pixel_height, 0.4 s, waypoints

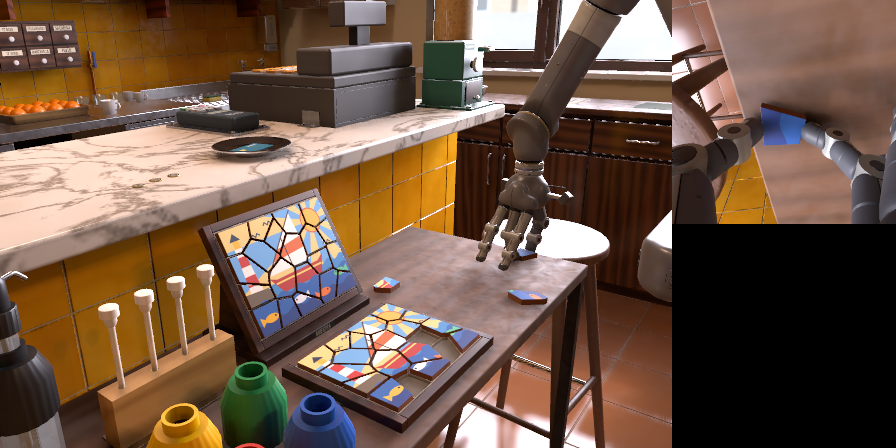R 412 495 1225, 0 100 0, -79 0 -61, 36, tips 0 -32 175, 30 109 170, 0 28 177, -30 109 169. Base. Camera 517, -1 33 94, 100 3 0

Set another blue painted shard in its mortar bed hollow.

R522240041500500500485t500506498i500493503m500492498r500489507 B500500500
